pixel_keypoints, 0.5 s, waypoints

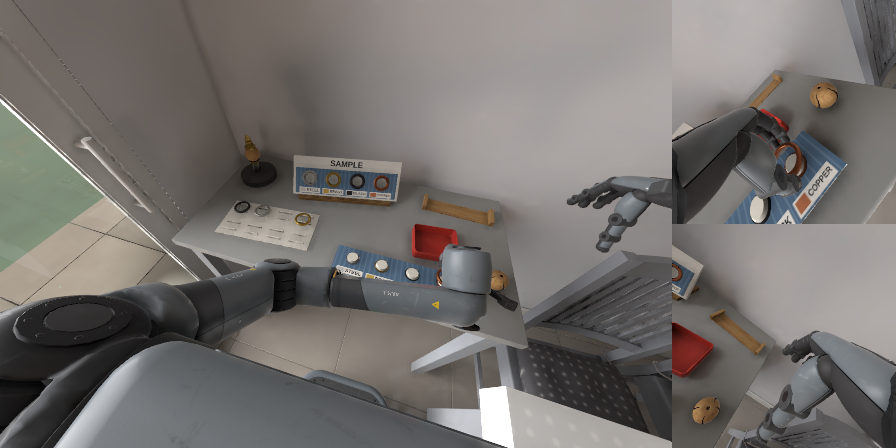R 509 -5 446, -1 63 77, 29 -74 61, 96, tips 17 -13 122, 29 106 123, 6 107 124, -18 107 121. L 295 138 583, -1 63 78, -56 64 -52, 49, tips 16 -13 124, 26 -78 125, 6 -78 125, -13 -41 59. Base. Camera 596, 0 -63 -78

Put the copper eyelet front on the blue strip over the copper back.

R820422500t500500501i500500500m500500500r500500500 L630548521605600514614567520t500501500i500499500m500499500r500500500 B500500500
